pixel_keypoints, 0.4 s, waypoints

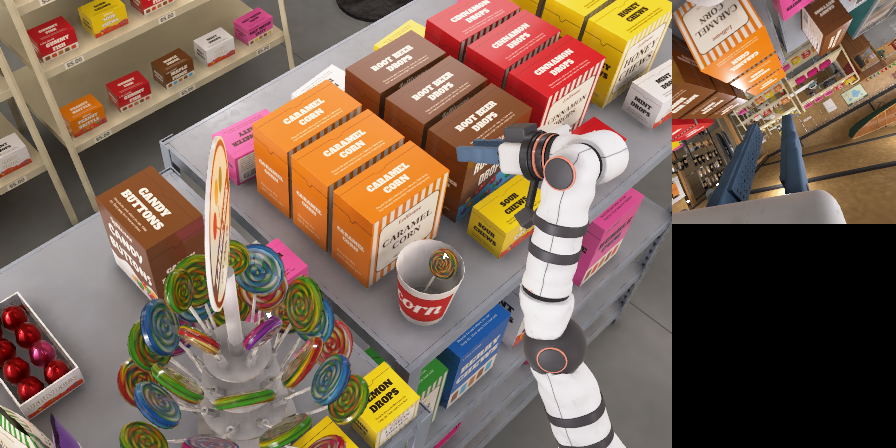R 196 -106 1180, -68 -10 72, -71 32 -63, 30. Camera 1282, 2 -63 -78

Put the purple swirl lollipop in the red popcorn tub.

R707359465
